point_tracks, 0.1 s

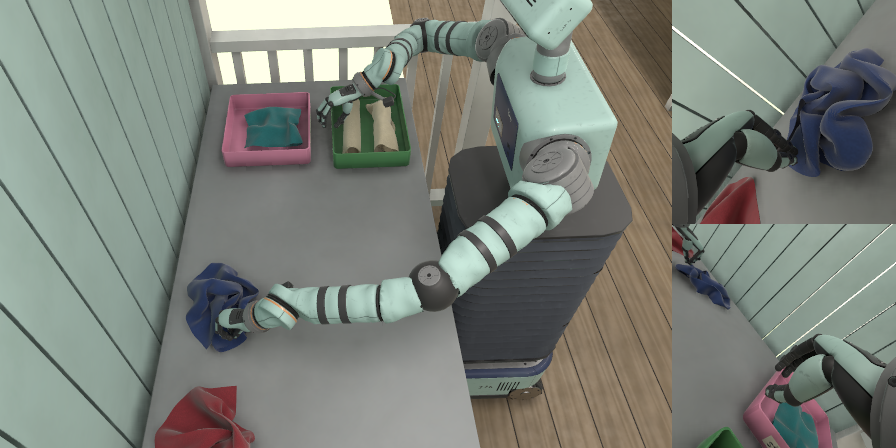R -14 -263 1389, -31 68 66, -91 -1 -42, 22, tips 13 22 105, 18 56 106, 3 57 106. L -226 238 1155, -17 62 77, 98 20 6, 0, tips 11 -34 105, 19 -40 105, 4 -41 105. Base. Camera 1067, -2 -65 -76
0: (344.7, 83.1, 1.310)
1: (337.1, 123.1, 1.398)
2: (322.4, 121.7, 1.380)
3: (0.013, 0.022, 0.105)
4: (0.018, 0.056, 0.106)
5: (0.003, 0.057, 0.106)
10: (232.5, 304.9, 1.064)
11: (235.6, 333.4, 1.156)
12: (226.5, 331.7, 1.155)
13: (0.011, -0.034, 0.105)
14: (0.019, -0.040, 0.105)
15: (0.004, -0.041, 0.105)
base: (0.000, 0.000, 0.000)

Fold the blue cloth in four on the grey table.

0: (344.7, 83.1, 1.309)
1: (337.2, 123.1, 1.398)
2: (322.3, 121.7, 1.380)
10: (233.0, 303.6, 1.063)
11: (237.1, 332.3, 1.155)
12: (228.0, 330.7, 1.155)
13: (0.011, -0.034, 0.104)
14: (0.020, -0.044, 0.106)
15: (0.004, -0.043, 0.105)
